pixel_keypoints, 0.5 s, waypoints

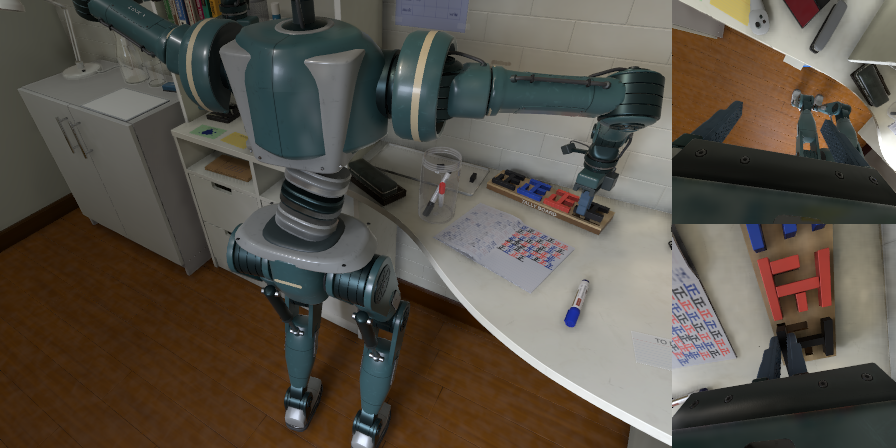R 626 -41 1116, 6 78 63, 72 -47 51, 10. L -247 -427 1185, 5 78 63, 92 20 -33, 110. Base. Camera 756, -5 -78 -63

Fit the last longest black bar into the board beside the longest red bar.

R757422509741484511744478506 B500500500
